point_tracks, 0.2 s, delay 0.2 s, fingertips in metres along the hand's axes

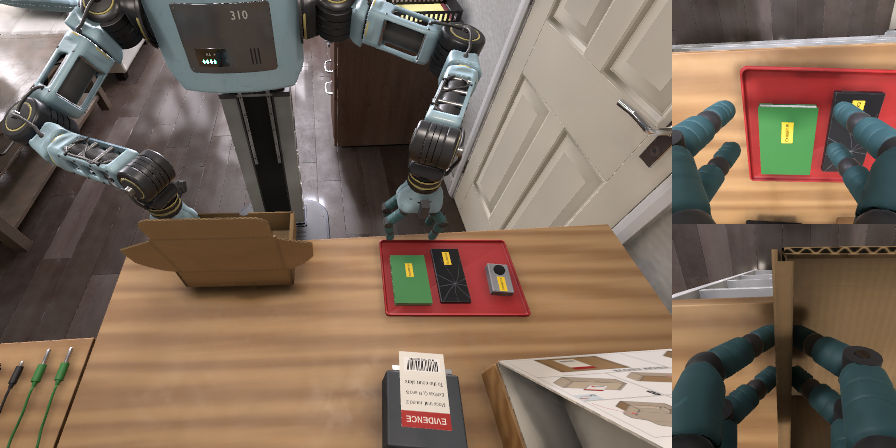R -324 51 758, 0 61 80, 100 -3 3, 3, tips 19 -10 130, 19 9 131, -19 9 131, -19 -10 131. L 157 8 720, 0 61 79, 100 -1 1, 72, tips 18 44 132, 19 -44 131, -19 -44 131, -19 44 131. Base. Camera 1478, 0 -61 -79
0: (168.9, 211.8, 0.663)
1: (184.5, 246.0, 0.758)
2: (194.8, 245.7, 0.758)
3 thumb: (0.019, -0.010, 0.130)
4 index: (0.019, 0.009, 0.131)
5 middle: (-0.019, 0.009, 0.131)
6 ring: (-0.019, -0.010, 0.131)
10: (420.6, 187.4, 0.625)
11: (430.9, 226.5, 0.721)
12: (387.6, 226.9, 0.720)
13 thumb: (0.018, 0.044, 0.132)
14 index: (0.019, -0.044, 0.131)
15 middle: (-0.019, -0.044, 0.131)
16 ring: (-0.019, 0.044, 0.131)
base: (0.000, 0.000, 0.000)

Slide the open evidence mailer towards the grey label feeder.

0: (165.8, 234.9, 0.629)
1: (183.0, 268.1, 0.723)
2: (192.6, 267.6, 0.724)
3 thumb: (0.019, 0.012, 0.117)
4 index: (0.019, -0.024, 0.108)
5 middle: (-0.019, -0.022, 0.110)
6 ring: (-0.019, 0.022, 0.109)
10: (420.5, 187.6, 0.626)
11: (430.9, 226.7, 0.721)
12: (387.4, 227.1, 0.720)
15 middle: (-0.019, -0.045, 0.131)
